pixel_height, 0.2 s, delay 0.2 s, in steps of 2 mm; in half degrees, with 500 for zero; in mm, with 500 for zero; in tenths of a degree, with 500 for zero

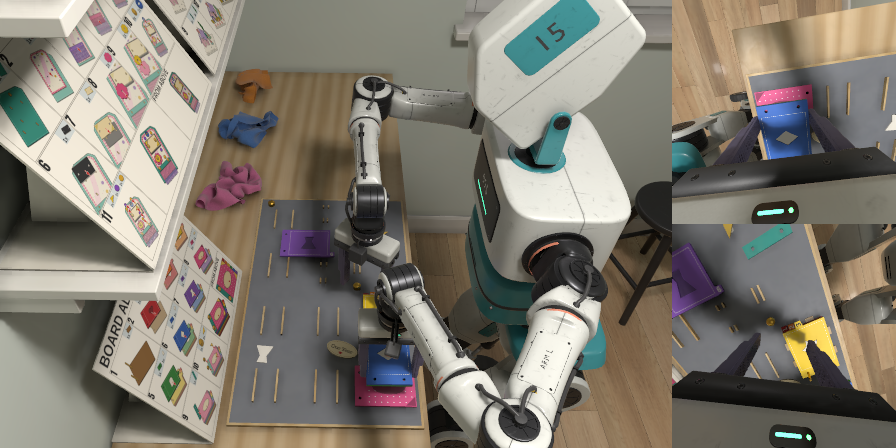R 68 1000 797, 0 100 0, 84 0 -54, 86. L 109 990 588, 0 100 0, -100 0 1, 88. Base. Camera 1863, 0 71 70, 100 -1 0

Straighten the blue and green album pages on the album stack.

R323253438500556500512 L386332436501500500489 B500500500
